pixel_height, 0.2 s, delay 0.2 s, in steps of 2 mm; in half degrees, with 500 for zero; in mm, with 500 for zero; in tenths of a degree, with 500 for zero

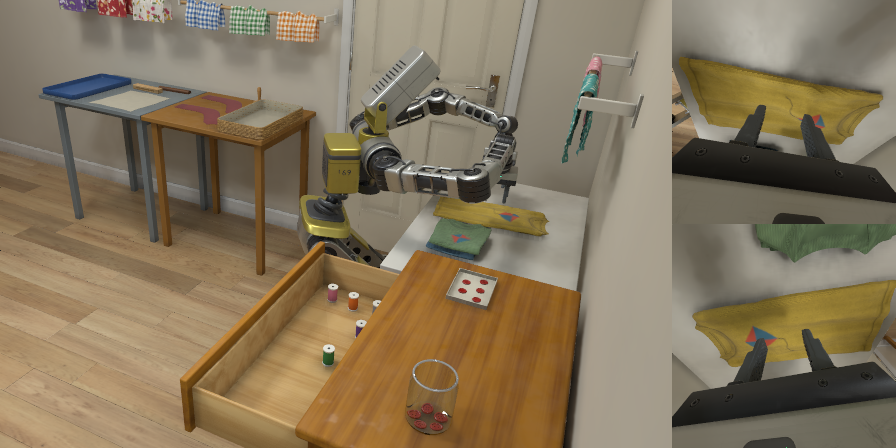R 578 782 1734, 9 97 21, -96 3 27, 50. L 607 780 1861, -8 97 -22, 92 -1 -38, 50. Base. Camera 1644, 2 46 89, 100 -5 0

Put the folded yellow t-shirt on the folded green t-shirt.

R492197430503506503500 L495183431499493501500 B500500500
